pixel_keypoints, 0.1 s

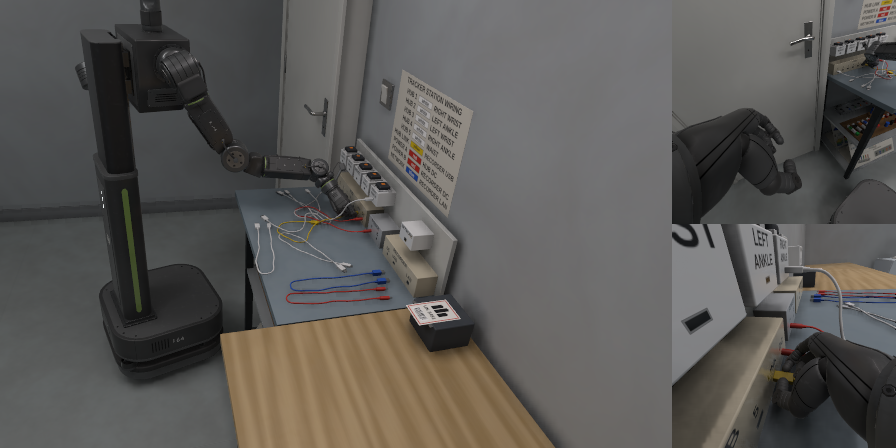R 69 -38 1748, 60 61 52, 19 52 -83, 2, tips 13 29 89, 15 51 92, 5 37 57, -9 34 50, -18 33 46. L -614 -504 2098, 8 100 -1, -95 7 -32, 15, tips 14 -20 90, 14 -58 91, 6 -37 62, -8 -34 56, -18 -33 50. Base. Camera 843, 10 -86 -49

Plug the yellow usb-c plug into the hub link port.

R498449500518478502519486497t502491502i499506500m500500503r500499505l500500504 L353280500351322500360322500t500500500i500499501m500500499r500500500l500500500 B500500500
